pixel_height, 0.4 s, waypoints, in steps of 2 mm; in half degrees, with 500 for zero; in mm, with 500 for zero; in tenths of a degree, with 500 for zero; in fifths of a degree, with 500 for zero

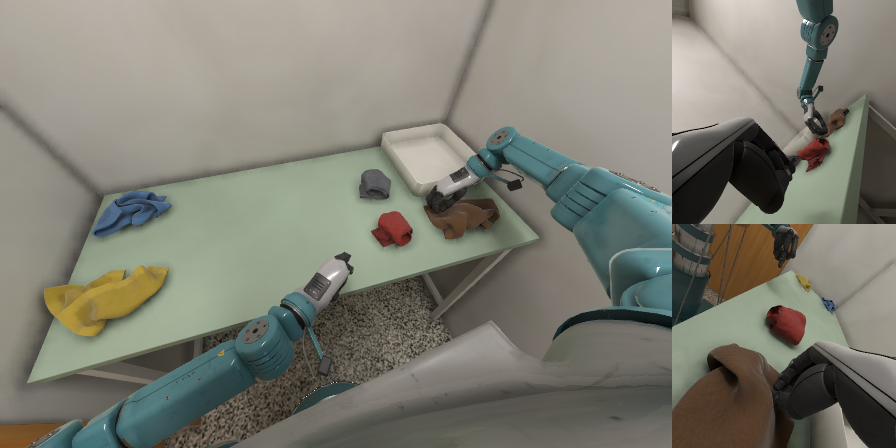R 310 537 477, 0 100 0, -99 0 -12, 0, tips 16 41 122, 21 56 124, 4 55 124. L 27 473 240, 38 74 55, -43 67 -61, 0, tips 21 -44 80, 17 -48 125, 6 -44 75. Base. Head -22 52. Camera 1356, 0 79 62, 100 0 0

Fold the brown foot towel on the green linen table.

R440207412500500500500t501513495i500490496m500495498 L347270441t500500500i500500500m500500501 B500500500 E501500
